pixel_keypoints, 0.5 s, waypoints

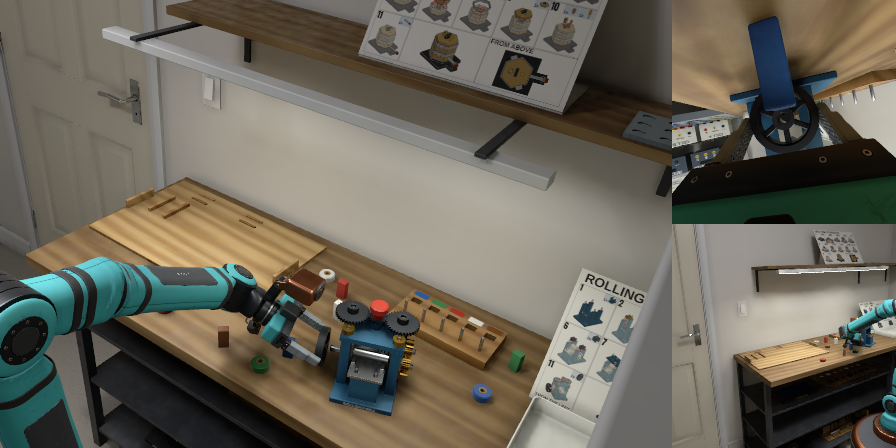R -36 260 1375, 82 56 11, 22 -50 83, 88. Base. Camera 1014, 9 -84 -53

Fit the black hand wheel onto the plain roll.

R449636497490704500500660494 B500500500
